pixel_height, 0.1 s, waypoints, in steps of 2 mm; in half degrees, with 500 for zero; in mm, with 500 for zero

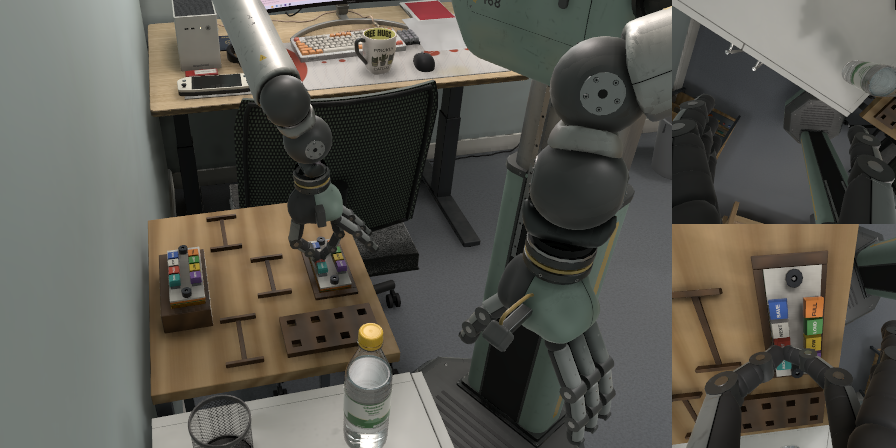R -23 758 922, 8 100 2, 97 -8 23, 0, tips 0 -8 144, 23 94 136, 0 5 145, -23 94 136. L 200 535 458, 0 100 0, -65 0 76, 126, tips 0 76 145, 23 -74 147, 0 -74 147, -23 -74 147. Camera 1629, 0 60 80, 100 -1 0

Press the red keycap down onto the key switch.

R320256430500500500501t500512495i500498501m500483492r500498501 L526371547500500500500
